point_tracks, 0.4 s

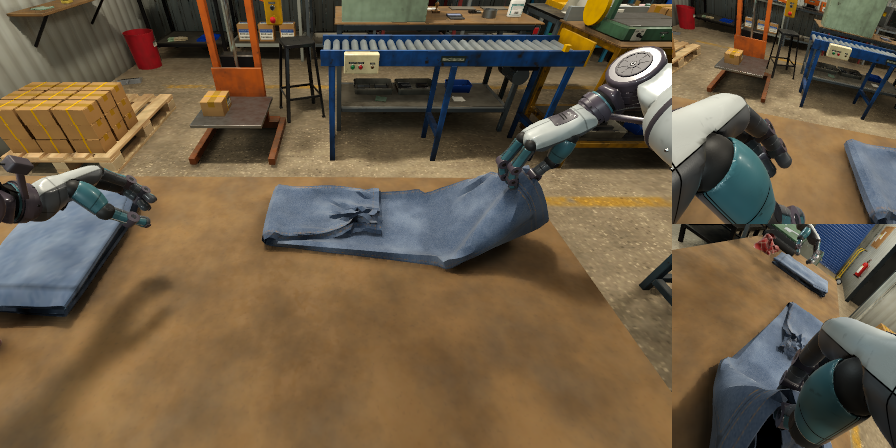R 407 -93 709, -11 73 68, -99 -8 -8, 1, tips 22 55 149, 28 77 154, 6 76 153. L -389 -30 650, 65 40 65, 30 65 -70, 45, tips 21 -25 153, 30 -91 155, 6 -91 155. Base. Head 0 43. Camera 592, 0 -73 -68
0: (551.2, 130.1, 0.628)
1: (525.1, 181.0, 0.710)
2: (516.0, 180.1, 0.708)
3: (0.022, 0.055, 0.149)
4: (0.028, 0.077, 0.154)
5: (0.006, 0.076, 0.153)
10: (71.0, 179.4, 0.572)
11: (139.4, 218.7, 0.627)
12: (143.3, 198.6, 0.672)
13: (0.021, -0.025, 0.153)
14: (0.030, -0.091, 0.155)
15: (0.006, -0.091, 0.155)
base: (0.000, 0.000, 0.000)
head: (-0.001, 0.750)

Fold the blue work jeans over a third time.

0: (535.5, 107.1, 0.598)
1: (512.1, 163.0, 0.680)
2: (502.6, 162.4, 0.679)
3: (0.026, 0.080, 0.137)
4: (0.029, 0.053, 0.145)
5: (0.007, 0.068, 0.150)
10: (71.0, 179.6, 0.572)
11: (139.4, 218.9, 0.627)
12: (143.3, 198.8, 0.673)
15: (0.006, -0.091, 0.154)
